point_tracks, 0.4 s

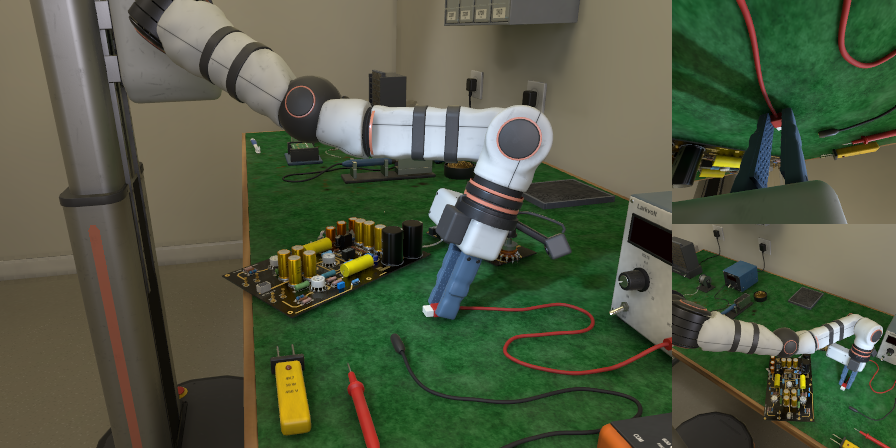R 131 96 630, -31 91 28, 16 34 -93, 16. Camera 328, -3 -94 -35
0: (485.3, 211.8, 0.596)
1: (440.3, 297.4, 0.646)
2: (450.8, 311.9, 0.613)

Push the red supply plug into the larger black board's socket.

0: (487.0, 190.7, 0.587)
1: (442.0, 280.4, 0.634)
2: (450.6, 291.5, 0.607)
